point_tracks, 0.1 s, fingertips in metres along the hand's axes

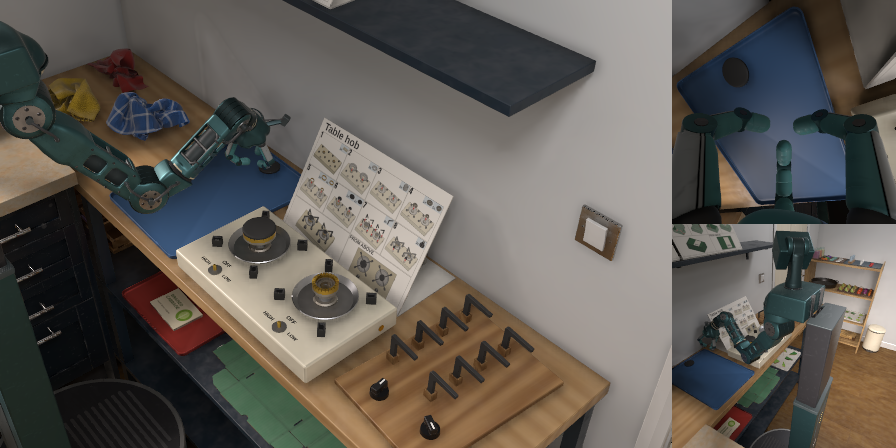R -204 -158 2132, 6 62 78, -25 77 -59, 28, tips 0 -26 137, 18 10 137, -18 10 137. Base. Camera 1343, 0 -78 -63
0: (248.2, 127.3, 2.038)
1: (257.5, 154.0, 2.146)
2: (251.6, 167.7, 2.117)
3 thumb: (0.000, -0.026, 0.137)
4 index: (0.018, 0.010, 0.137)
5 middle: (-0.018, 0.010, 0.137)
base: (0.000, 0.000, 0.000)

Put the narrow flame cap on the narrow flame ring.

0: (253.5, 122.7, 2.077)
1: (261.2, 149.0, 2.185)
2: (257.2, 161.8, 2.159)
3 thumb: (0.000, -0.021, 0.137)
5 middle: (-0.017, 0.010, 0.137)
